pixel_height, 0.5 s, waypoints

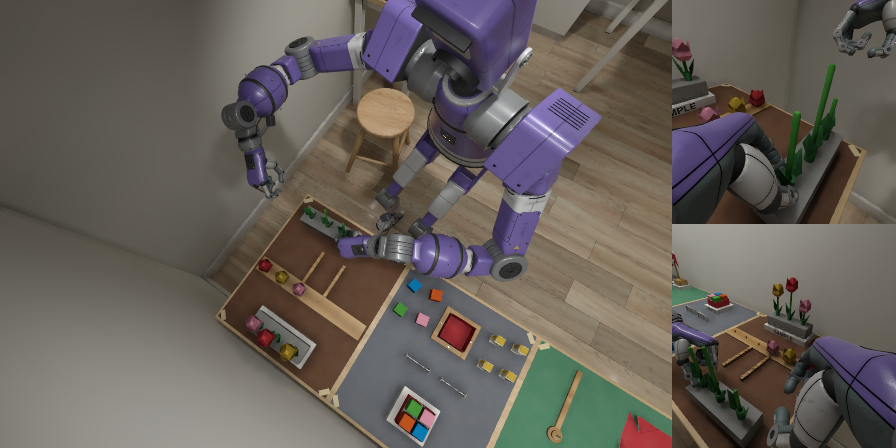R -191 831 395, 49 87 -11, -23 0 -97, 9, tips 18 30 107, 18 64 108, 7 43 74, -10 40 66. L -10 940 283, -21 80 57, 94 -1 35, 3, tips 15 -34 124, 16 -59 125, 6 -45 62, -10 -43 56. Base. Camera 998, -4 95 32, 100 4 0

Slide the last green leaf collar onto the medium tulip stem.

R280186167500500500499t500500500i500500500m500500500r500500500 L343233058500500500504t500504500i500497500m500500500r500500501 B500500500
